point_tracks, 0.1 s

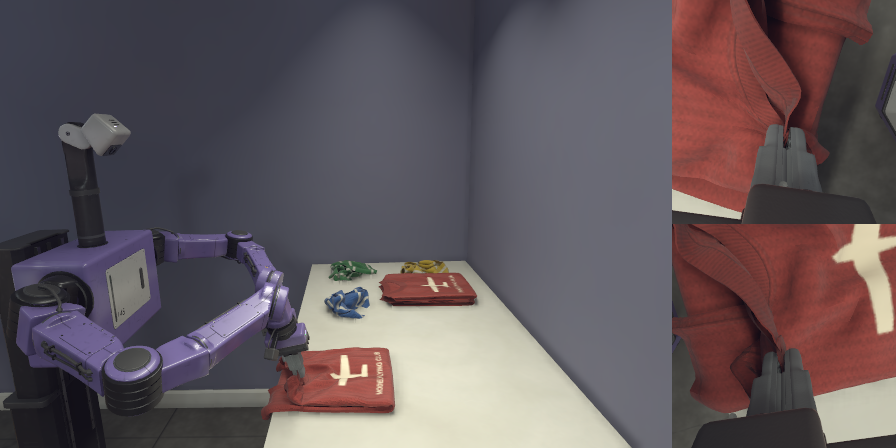R -91 361 1087, 25 89 39, 97 -22 -12, 3. L -136 368 1232, 24 97 0, -97 24 3, 3. Base. Camera 1456, -3 -98 -21
0: (283.4, 331.3, 1.040)
1: (293.4, 370.6, 1.088)
2: (302.4, 368.9, 1.086)
10: (276.0, 313.0, 1.232)
11: (282.3, 355.7, 1.232)
12: (290.4, 353.7, 1.232)
base: (0.000, 0.000, 0.000)

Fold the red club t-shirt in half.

0: (264.1, 331.8, 1.044)
1: (281.3, 369.9, 1.090)
2: (289.0, 367.6, 1.087)
10: (267.0, 312.2, 1.234)
11: (278.7, 353.8, 1.233)
12: (286.4, 350.8, 1.233)
